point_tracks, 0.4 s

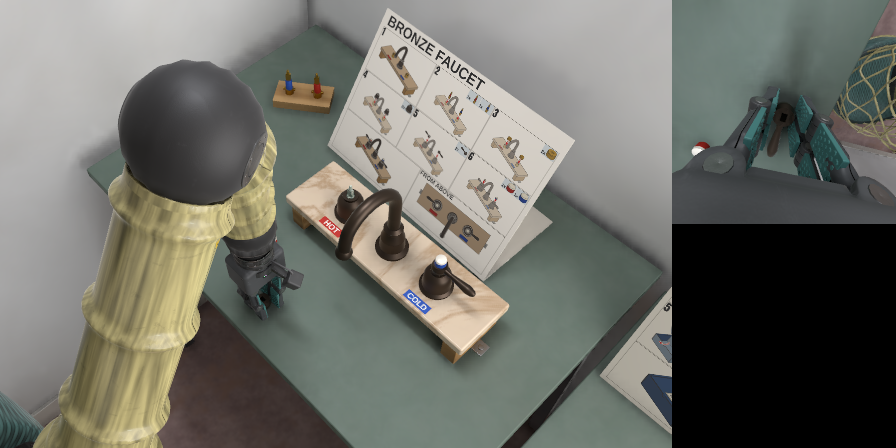R -125 128 1254, 2 57 82, -73 57 -38, 23. Camera 1129, -1 -57 -82
0: (254.8, 261.1, 1.155)
1: (271.9, 290.1, 1.262)
2: (252.6, 305.5, 1.246)

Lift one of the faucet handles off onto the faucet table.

0: (254.6, 262.6, 1.158)
1: (266.4, 295.4, 1.261)
2: (257.5, 302.5, 1.253)
